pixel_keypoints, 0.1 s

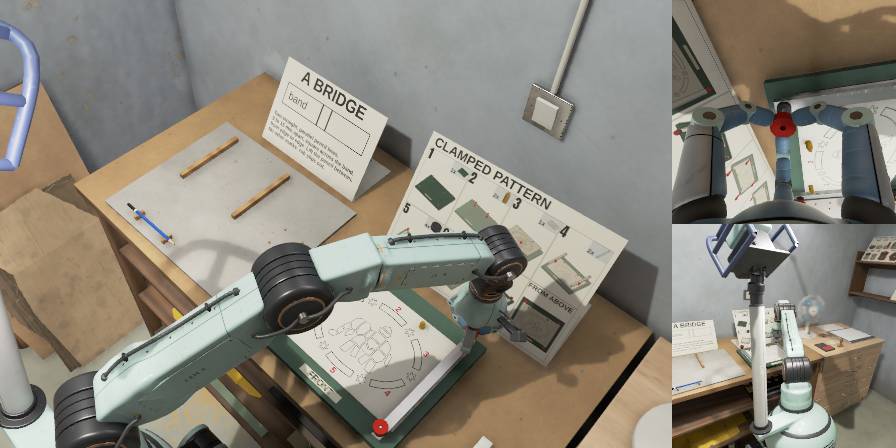R 258 211 1223, -1 64 77, -99 8 -8, 22, tips 0 -21 131, 17 9 132, -16 8 132. Base. Camera 1147, 1 -63 -78

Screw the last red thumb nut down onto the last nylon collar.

R642614503638662502624664504t500504498i494497496m507496495 B500500500
